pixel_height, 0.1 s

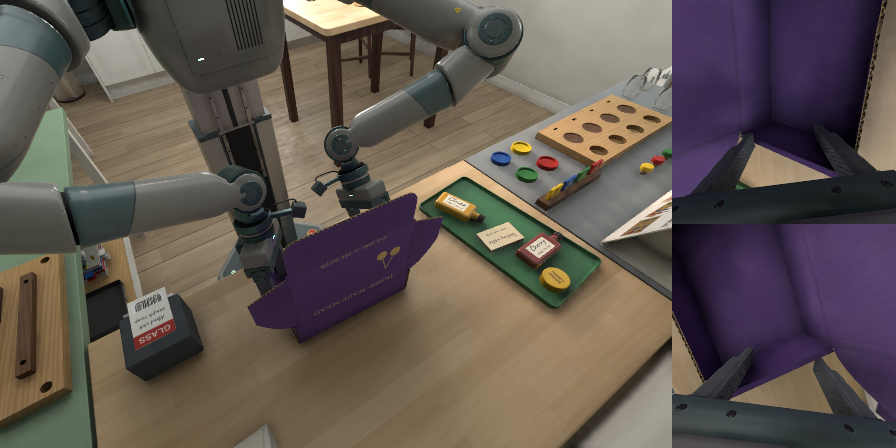R -138 610 338, 16 95 -28, 2 -29 -96, 96. L 76 612 456, 33 81 -48, -52 58 62, 96. Base. Camera 674, -4 75 66, 100 5 0

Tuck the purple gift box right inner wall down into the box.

R282301058508481511499 L382254043507500505499 B500500500
